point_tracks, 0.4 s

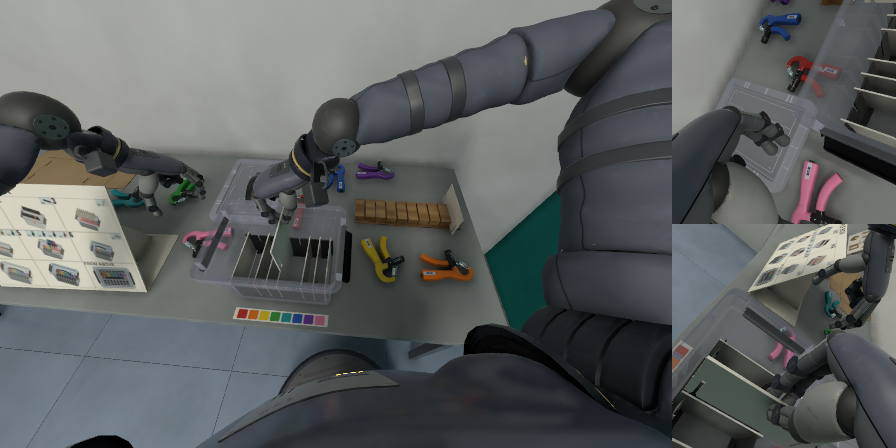R -110 -11 450, -5 59 81, -100 -10 1, 0, tips 15 41 125, 24 54 126, 6 54 126, -10 42 56, -22 42 51. L -351 -50 502, -12 70 71, -61 51 -61, 75, tips 15 -2 124, 24 -92 125, 6 -92 125, -10 -40 66, -21 -39 59. Base. Camera 621, 0 -59 -81
0: (268.9, 171.1, 0.354)
1: (285.2, 217.9, 0.450)
2: (275.3, 216.9, 0.450)
3: (0.015, 0.041, 0.125)
4: (0.024, 0.054, 0.126)
5: (0.006, 0.054, 0.126)
6: (-0.010, 0.042, 0.056)
7: (-0.022, 0.042, 0.051)
10: (154.2, 151.6, 0.417)
11: (155.1, 211.1, 0.473)
12: (199.0, 191.8, 0.531)
13: (0.015, -0.002, 0.124)
14: (0.024, -0.092, 0.125)
15: (0.006, -0.092, 0.125)
16: (-0.010, -0.040, 0.066)
17: (-0.021, -0.039, 0.059)
base: (0.000, 0.000, 0.000)

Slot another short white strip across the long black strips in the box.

0: (278.6, 199.5, 0.409)
1: (291.2, 235.8, 0.505)
2: (282.3, 234.9, 0.506)
3: (0.016, 0.053, 0.121)
4: (0.023, 0.048, 0.124)
5: (0.005, 0.048, 0.123)
6: (-0.011, 0.042, 0.057)
7: (-0.021, 0.041, 0.052)
10: (154.9, 151.5, 0.417)
11: (155.7, 211.0, 0.473)
12: (199.4, 191.8, 0.531)
13: (0.015, -0.002, 0.125)
14: (0.023, -0.091, 0.126)
17: (-0.021, -0.039, 0.060)
